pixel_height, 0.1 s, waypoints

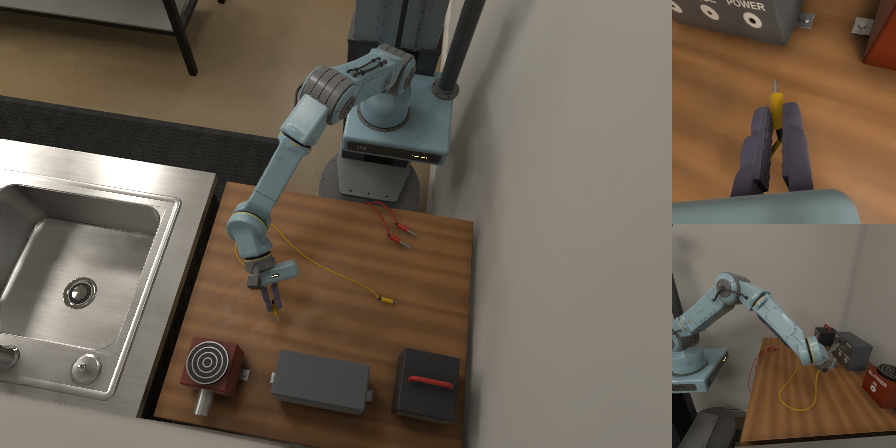R -123 1055 292, 25 56 -79, -95 -1 -30, 9. Base. Camera 1129, 2 90 43, 100 -2 0

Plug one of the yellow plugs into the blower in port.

R241302078500526500491 B500500500
